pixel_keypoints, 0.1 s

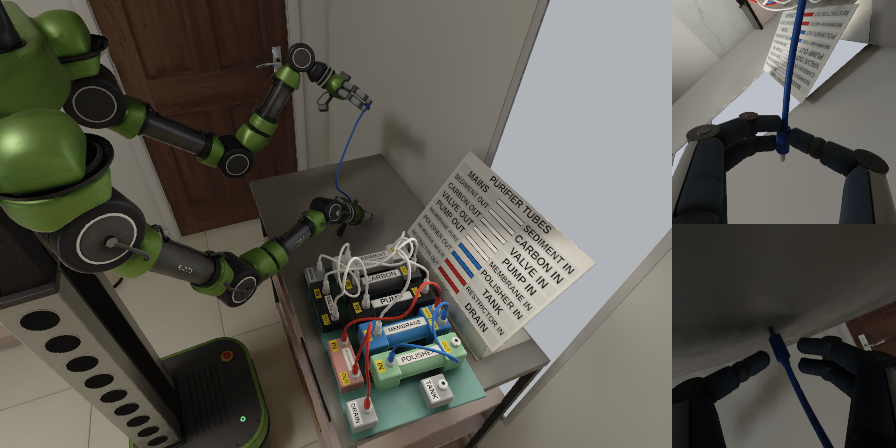R 59 -59 1314, 10 -21 97, -92 -38 1, 27, tips 0 -23 130, 12 21 131, -12 21 131. L 92 -320 1052, 74 61 -29, 33 5 94, 5, tips 0 11 126, 12 -10 130, -12 -12 130. Base. Camera 1757, 1 -72 -70

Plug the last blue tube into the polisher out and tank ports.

R514482500521476500512470500t500506500i500494500m500495500 L500293500533327496531325504t500485489i500514492m500515492 B500500500
